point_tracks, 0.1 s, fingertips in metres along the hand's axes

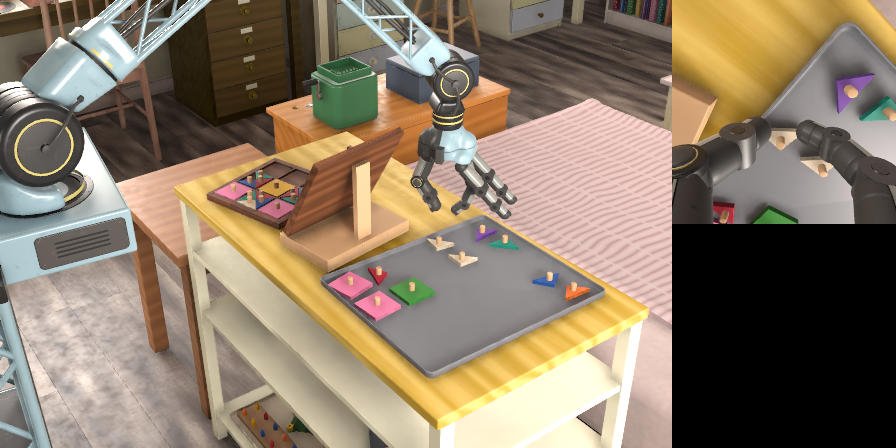R 225 -43 1821, 5 86 51, 93 14 -33, 21, tips 0 -23 176, 30 126 156, 0 21 179, -30 126 156. Base. Camera 983, -4 -86 -51
0: (446.2, 149.2, 1.760)
1: (435.5, 200.6, 1.828)
2: (454.9, 203.3, 1.815)
3 thumb: (0.000, -0.023, 0.176)
4 index: (0.030, 0.126, 0.156)
5 middle: (0.000, 0.021, 0.179)
6 ring: (-0.030, 0.126, 0.156)
base: (0.000, 0.000, 0.000)

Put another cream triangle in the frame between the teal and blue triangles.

0: (441.6, 161.2, 1.737)
1: (431.2, 212.7, 1.806)
2: (450.3, 215.9, 1.792)
4 index: (0.030, 0.128, 0.154)
5 middle: (0.000, 0.021, 0.178)
6 ring: (-0.030, 0.128, 0.153)
